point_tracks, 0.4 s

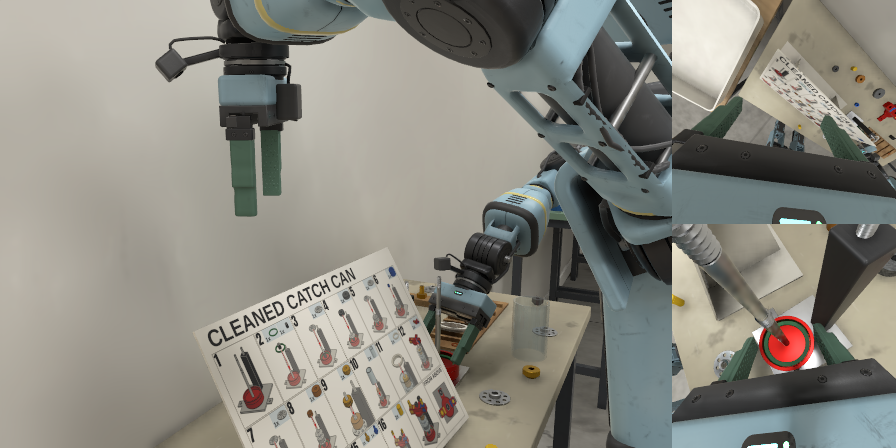R 186 228 1095, -50 82 -26, -64 -15 75, 79. L -81 -32 638, 1 98 21, 10 -21 97, 110. Base. Camera 515, -2 -98 -21
0: (466.7, 292.1, 1.126)
1: (458.8, 357.0, 1.058)
2: (417.3, 340.3, 1.132)
10: (254.4, 76.2, 0.612)
11: (271.8, 183.3, 0.701)
12: (243.7, 203.8, 0.575)
base: (0.000, 0.000, 0.000)

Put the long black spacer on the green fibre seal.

0: (472.3, 269.3, 1.175)
1: (463.4, 329.0, 1.111)
2: (428.3, 317.1, 1.173)
10: (254.6, 76.1, 0.612)
11: (271.9, 183.2, 0.701)
12: (243.8, 203.7, 0.575)
